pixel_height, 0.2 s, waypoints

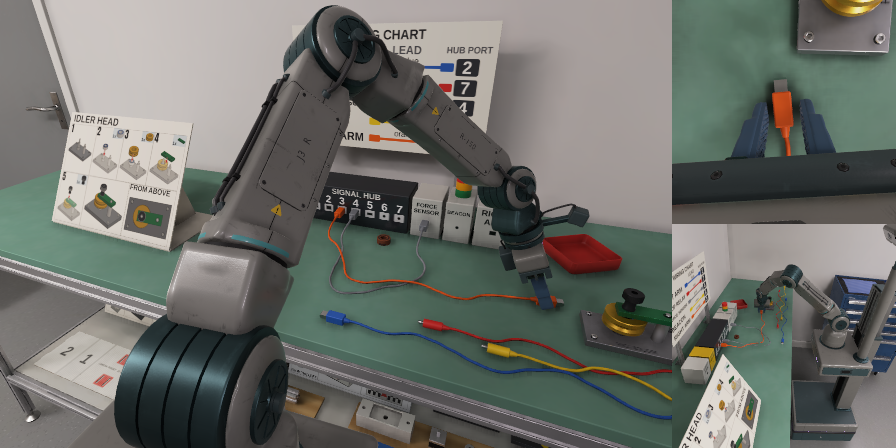R 364 449 570, 42 90 -11, -27 1 -96, 29. Base. Camera 468, -1 46 89, 100 2 0

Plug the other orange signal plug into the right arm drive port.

R542296016500500500500 B500500500
